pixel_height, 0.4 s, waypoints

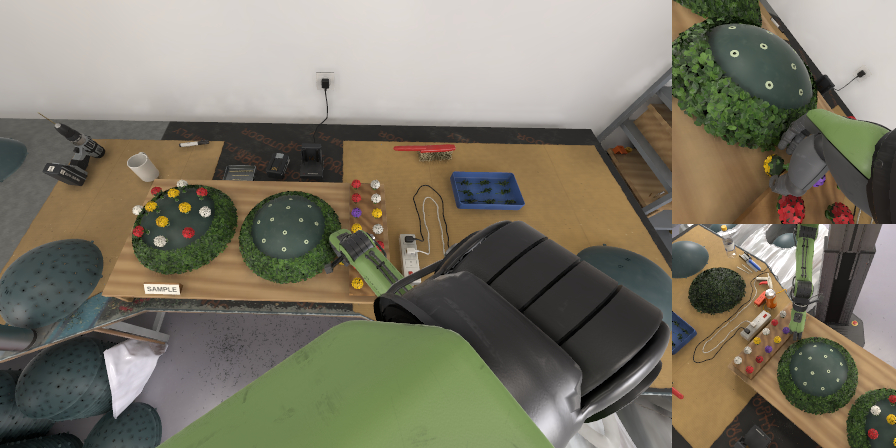R 20 795 344, 13 99 -9, -41 14 90, 41, tips 15 19 124, 23 75 125, 6 75 125, -10 40 66. Head -33 60. Camera 940, 0 87 50, 100 0 0

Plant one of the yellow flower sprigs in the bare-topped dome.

R342257129496501498483t500512500i500489500m500488500r500500500 E501500
